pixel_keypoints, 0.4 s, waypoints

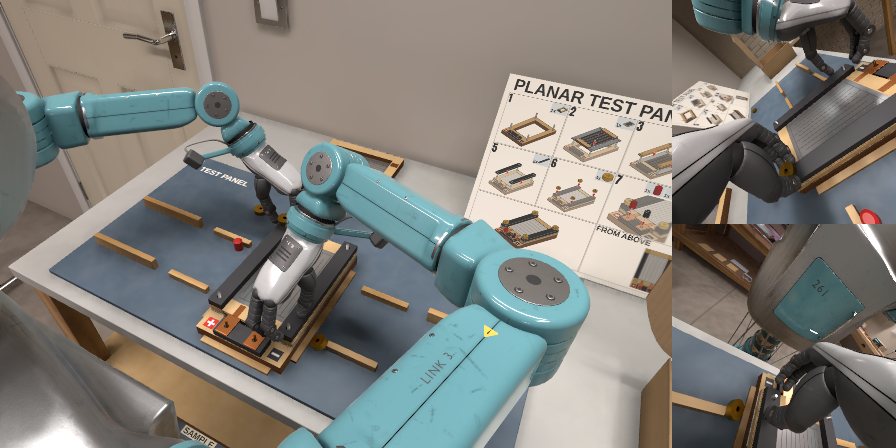R -68 136 663, 0 74 67, -74 45 -50, 32, tips 15 23 124, 24 70 125, 6 70 125. L -92 -9 826, 0 74 67, -94 -23 26, 16, tips 16 -31 124, 24 -61 125, 7 -64 125. Base. Camera 614, 0 -74 -67

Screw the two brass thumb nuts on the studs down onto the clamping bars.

R455545486474616493447654482t500498500i500502500m500502500 L443406501442488498454492503t499488497i499505498m500506498 B500500500
